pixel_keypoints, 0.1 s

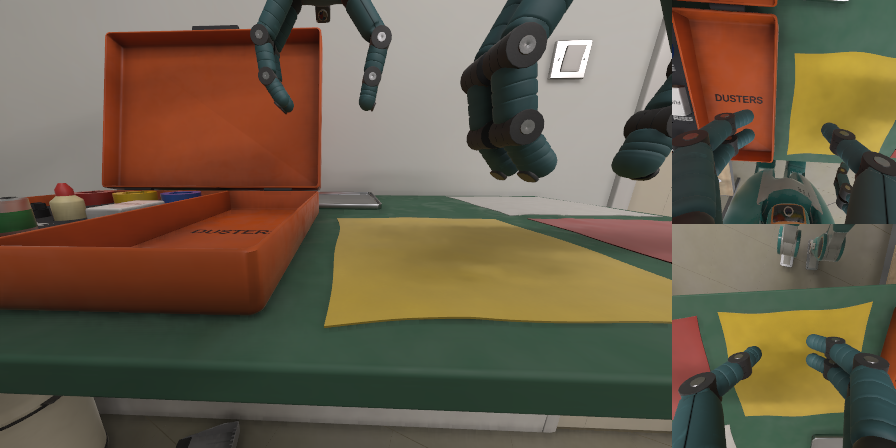R 137 -41 126, 0 97 25, -100 0 3, 47, tips 0 -33 146, 12 31 146, -12 31 146. L -16 -138 239, -1 97 24, 100 2 -3, 72, tips 0 49 146, 12 -40 147, -12 -40 147. Base. Head 12 14. Camera 981, 0 -97 -25

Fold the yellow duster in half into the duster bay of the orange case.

R806076508t500500500i500500500m500500500 L510131545543323542474322540t500491500i500505500m500505500 B500500500
